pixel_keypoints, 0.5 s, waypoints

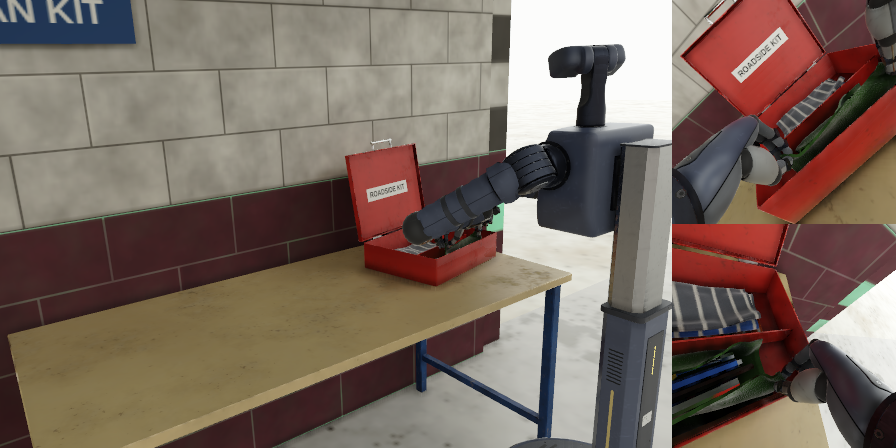R 542 35 2060, -7 99 12, -2 -12 99, 0, tips 16 43 125, 16 59 126, 7 45 63, -10 43 56, -22 42 51. L 391 74 1896, -13 86 49, 54 47 -70, 0, tips 16 -44 122, 20 -58 125, 4 -56 124, -13 -53 122, -28 -54 109. Base. Camera 697, -4 -97 -25

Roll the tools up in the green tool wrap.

R651466490645514494642511499t501520492i503482493m500500501r500500500l500500500 L623489493615534497611529496t500491496i500509497m500502499r500499500l500500500 B500500500
